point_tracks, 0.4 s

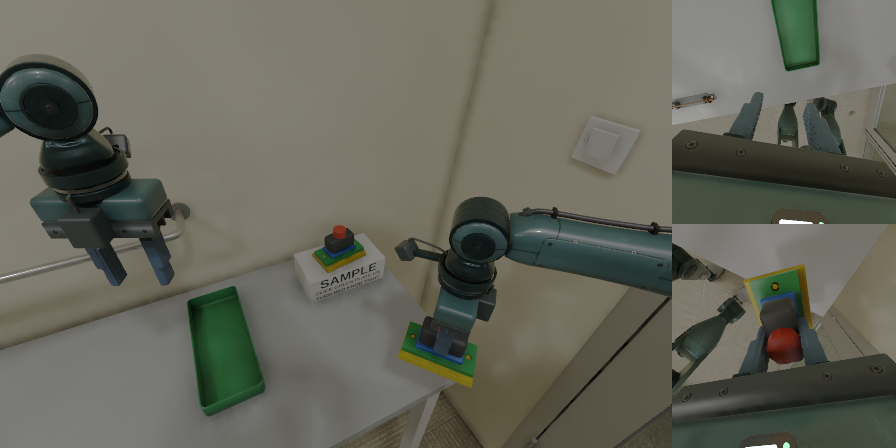R 168 174 496, 1 80 60, 43 -54 73, 33. L -241 61 394, 1 81 59, 100 -1 0, 50. Base. Head 0 37. Camera 1404, 0 -80 -60
0: (461.0, 281.2, 0.425)
1: (440.1, 349.1, 0.477)
2: (446.3, 321.7, 0.516)
10: (96.3, 187.5, 0.324)
11: (167.8, 272.2, 0.395)
12: (111.4, 272.7, 0.394)
base: (0.000, 0.000, 0.000)
head: (-0.002, 0.640)

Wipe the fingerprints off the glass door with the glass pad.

0: (382.2, 293.2, 0.455)
1: (374.2, 346.7, 0.520)
2: (378.0, 336.8, 0.535)
10: (96.1, 187.5, 0.324)
11: (167.8, 272.2, 0.394)
12: (111.3, 272.8, 0.394)
head: (0.000, 0.640)
